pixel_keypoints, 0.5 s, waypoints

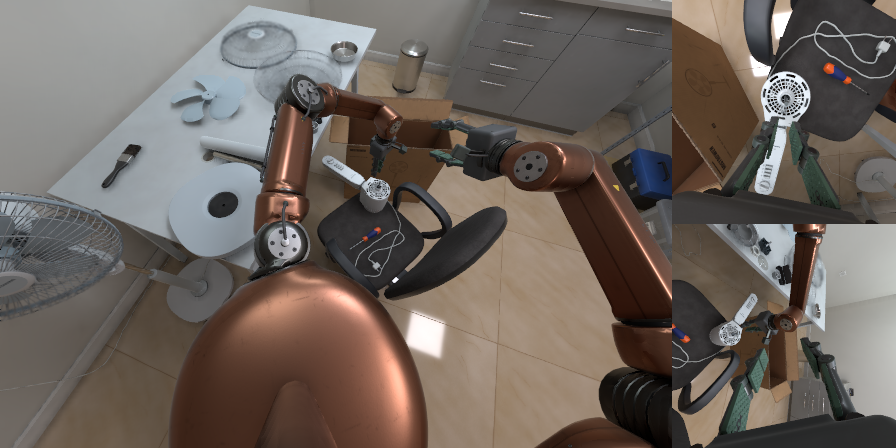R 266 -216 578, -25 -48 84, -17 -84 -52, 60. L 185 -244 1020, 0 43 90, -67 67 -32, 22. Camera 1517, 0 -43 -90

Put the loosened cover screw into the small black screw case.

R637388500 L539413597533441588538433587
